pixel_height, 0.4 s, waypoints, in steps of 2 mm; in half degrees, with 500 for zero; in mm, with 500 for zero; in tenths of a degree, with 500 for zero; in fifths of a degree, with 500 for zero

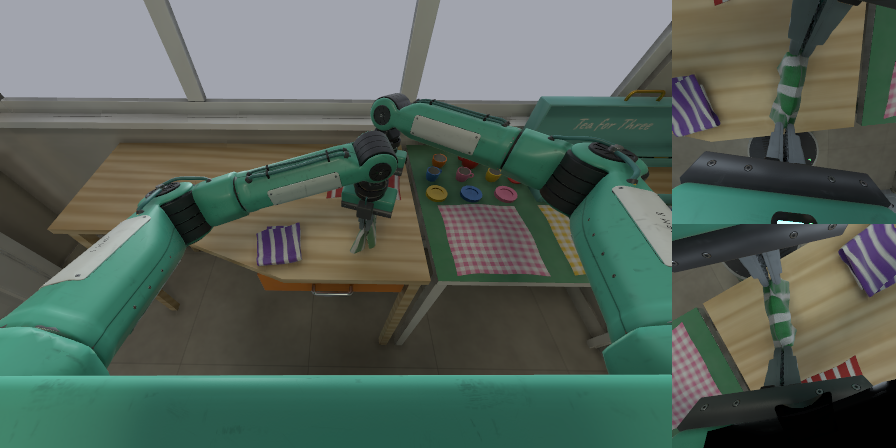R 105 518 505, -8 96 -26, -95 0 31, 2. L 71 519 401, 1 100 3, 95 0 -30, 4. Base. Head 0 52. Camera 1396, 0 79 61, 100 0 0

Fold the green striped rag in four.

R383189440500529500499 L364216439500529499502 B500500500
